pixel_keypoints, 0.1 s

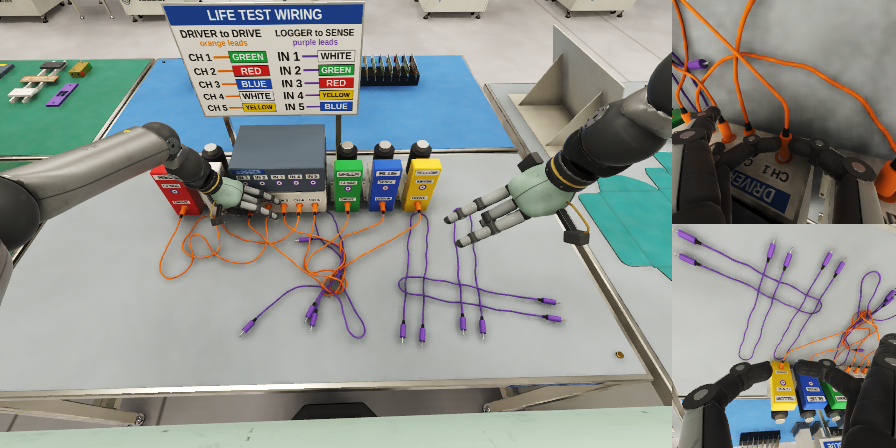R 303 -2 562, -16 46 88, -94 18 -27, 23, tips 0 -21 128, 23 102 130, 0 20 130, -23 103 129. L -235 -31 846, 40 43 81, -91 14 38, 6, tips 0 13 130, 23 -78 145, 0 -10 130, -23 -77 145. Base. Head -2 53. Camera 694, 0 -60 -80

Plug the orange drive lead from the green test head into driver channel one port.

R710443500671493502650500499t500500500i500501499m500500500r500500500 L385448498414481496418480500t500484488i500501500m500523482r500500500
